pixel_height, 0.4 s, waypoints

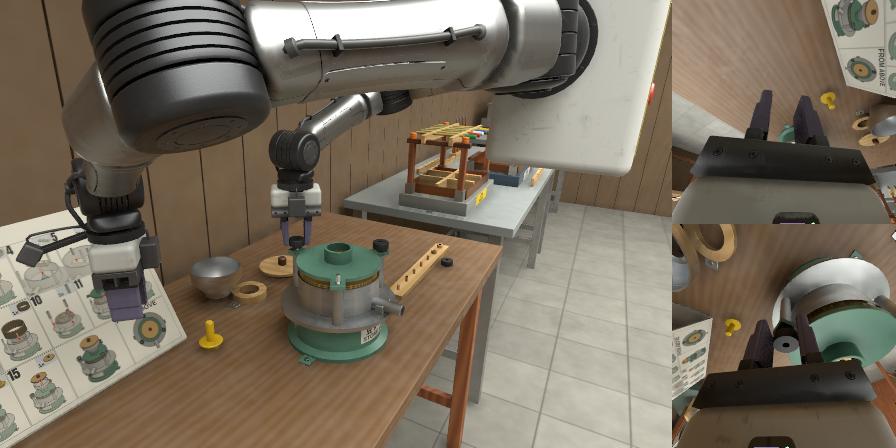R -77 324 828, 0 100 1, 99 0 13, 31. L -287 317 546, 0 100 0, -24 0 97, 30. Base. Camera 505, 0 34 94, 100 -1 0

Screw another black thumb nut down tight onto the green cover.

R300237181500611500470 L128303189 B500500500
